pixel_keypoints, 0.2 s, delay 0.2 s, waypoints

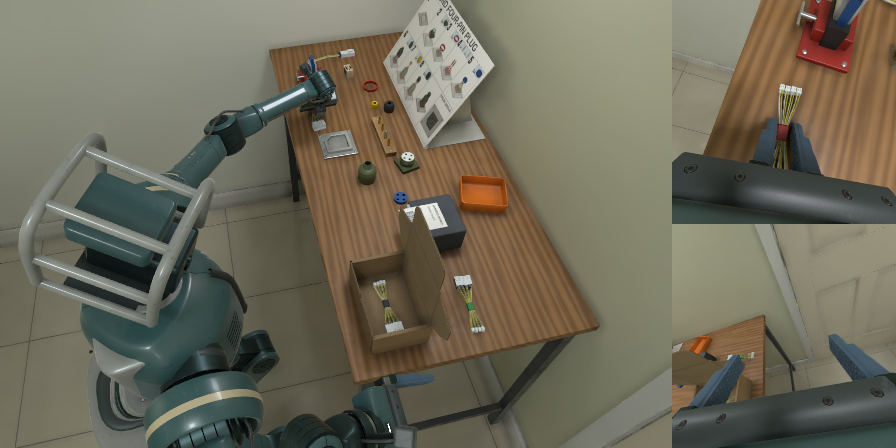R 144 280 723, 83 7 55, 24 85 -47, 110. L -69 -352 1573, -15 10 98, 96 -23 17, 18. Base. Camera 1867, 0 -60 -80

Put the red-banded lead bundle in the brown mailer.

L481305495481323495473326496 B500500500
